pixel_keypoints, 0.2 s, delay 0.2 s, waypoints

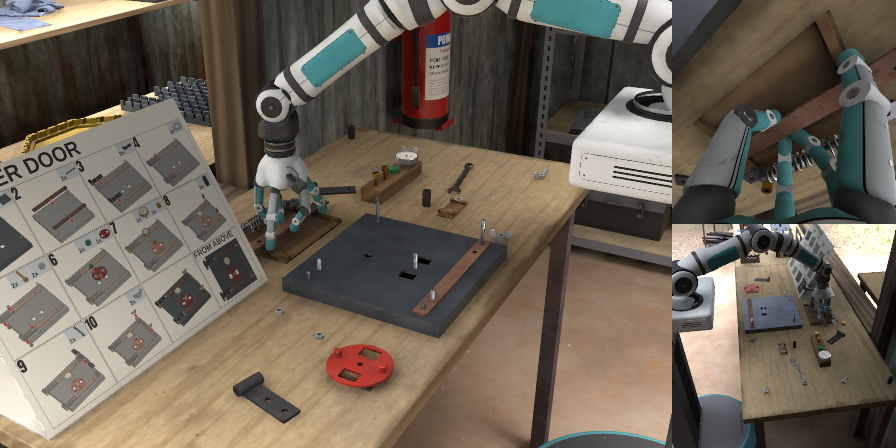R -101 -3 1547, 3 90 44, -85 -21 48, 21, tips 0 -20 147, 91 -29 145, 9 15 145, -9 15 145, -92 -30 144. Base. Camera 704, -3 -90 -44

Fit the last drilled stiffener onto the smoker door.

R452387478461475481449470477t500523486i499500500m498482492r503482491l501500500 B500500500
